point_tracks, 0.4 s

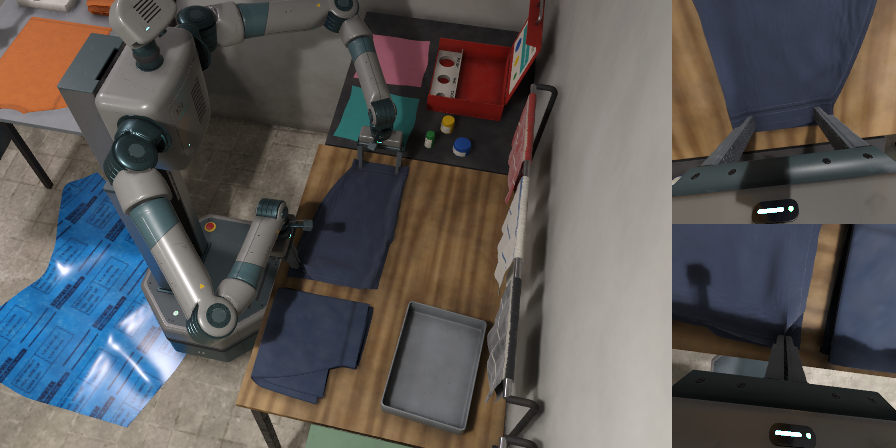R -122 116 1840, 18 57 80, -22 82 -53, 2. L 143 -189 2045, 2 55 84, -98 -17 14, 109. Base. Camera 2436, -2 -54 -84
0: (283.9, 240.1, 1.743)
1: (294.9, 258.8, 1.846)
2: (293.0, 265.2, 1.834)
10: (379.6, 142.0, 1.945)
11: (359.0, 162.7, 2.054)
12: (397.6, 169.0, 2.036)
base: (0.000, 0.000, 0.000)

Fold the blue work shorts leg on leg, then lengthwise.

0: (285.7, 242.0, 1.750)
1: (294.3, 260.6, 1.853)
2: (292.6, 266.4, 1.843)
10: (379.5, 142.4, 1.947)
11: (359.0, 163.1, 2.056)
12: (397.5, 169.2, 2.038)
